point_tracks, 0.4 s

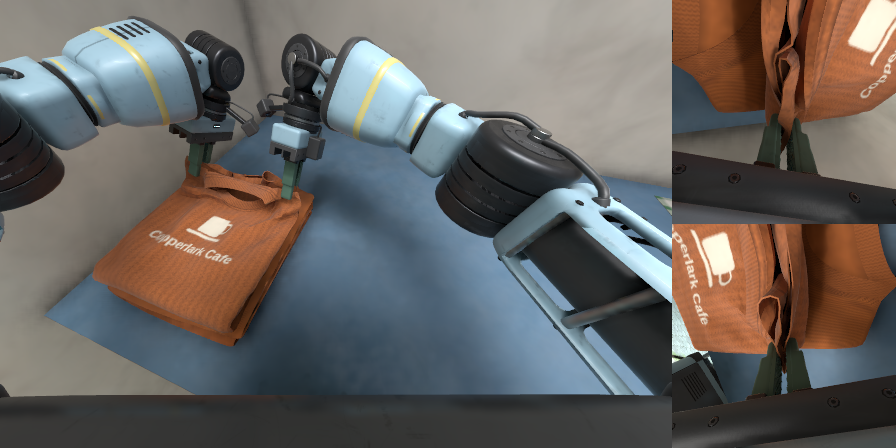R -92 -64 442, -26 86 44, 26 -37 89, 7. L -298 -119 484, -43 77 47, -26 39 -88, 8. Base. Head 0 52. Camera 1207, 0 -62 -78
0: (299.9, 126.7, 0.390)
1: (285.0, 192.2, 0.430)
2: (291.2, 188.9, 0.454)
10: (206.3, 112.2, 0.428)
11: (191.9, 169.1, 0.472)
12: (202.3, 166.9, 0.496)
base: (0.000, 0.000, 0.000)
head: (-0.001, 0.902)

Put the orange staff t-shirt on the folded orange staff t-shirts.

0: (300.8, 127.8, 0.393)
1: (286.0, 192.6, 0.434)
2: (291.9, 189.4, 0.457)
10: (208.1, 113.5, 0.432)
11: (194.2, 169.7, 0.477)
12: (203.0, 167.8, 0.498)
head: (-0.003, 0.900)
